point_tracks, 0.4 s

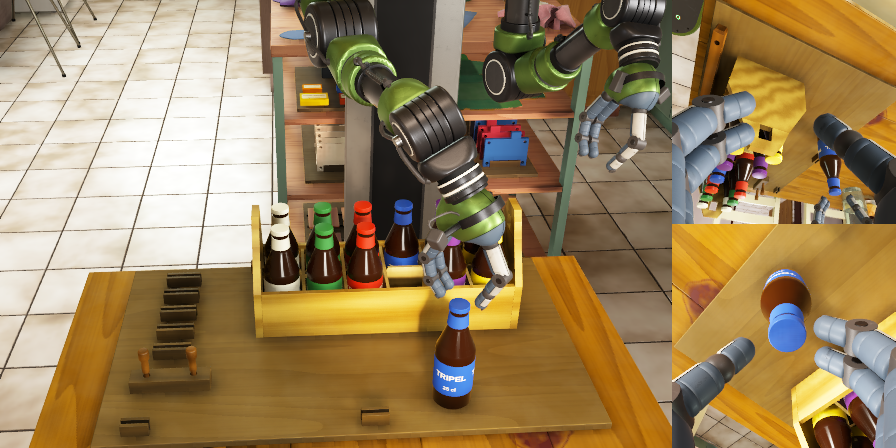R 170 89 1111, -1 86 51, -81 -30 50, 39, tips 0 -28 145, 12 28 146, -12 28 146. L 421 -110 1317, -31 88 35, 41 46 -78, 39, tips 0 29 145, 12 -27 146, -12 -27 146. Base. Camera 1599, 0 -86 -51
0: (469.8, 211.9, 1.050)
1: (481.7, 297.4, 1.096)
2: (442.6, 282.3, 1.126)
3: (0.000, -0.028, 0.145)
4: (0.012, 0.028, 0.146)
5: (-0.012, 0.028, 0.146)
10: (633.9, 82.6, 1.275)
11: (613.1, 161.2, 1.294)
12: (588.6, 146.6, 1.340)
13: (0.000, 0.029, 0.145)
14: (0.012, -0.027, 0.146)
15: (-0.012, -0.027, 0.146)
base: (0.000, 0.000, 0.000)

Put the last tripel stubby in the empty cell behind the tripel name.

0: (467.4, 230.2, 1.063)
1: (476.7, 312.6, 1.111)
2: (444.5, 299.7, 1.136)
3: (0.000, -0.023, 0.146)
4: (0.012, 0.024, 0.146)
5: (-0.012, 0.024, 0.146)
10: (634.0, 82.9, 1.275)
11: (613.1, 161.5, 1.294)
12: (588.6, 146.9, 1.340)
